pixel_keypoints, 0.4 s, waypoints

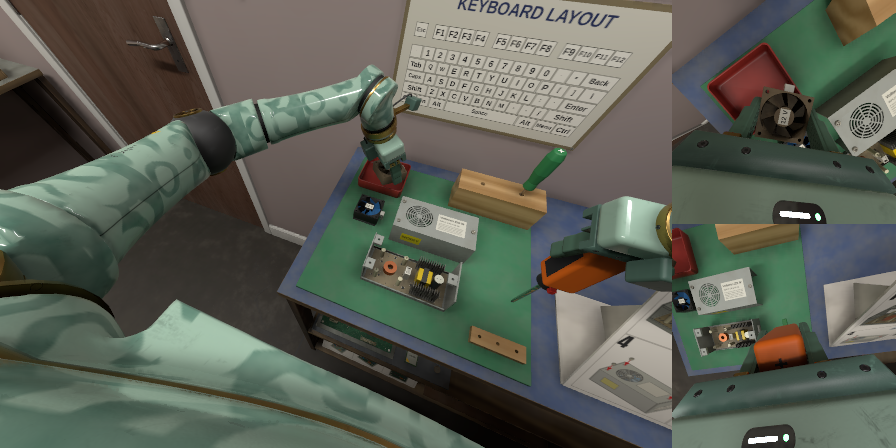R 324 41 335, 11 27 96, 94 29 -19, 42. L 132 -132 620, 34 45 83, 33 77 -55, 59. Base. Camera 1347, 0 -56 -83

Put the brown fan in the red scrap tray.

R856514496723536494767554500 L543357562558420566543395550 B500500501
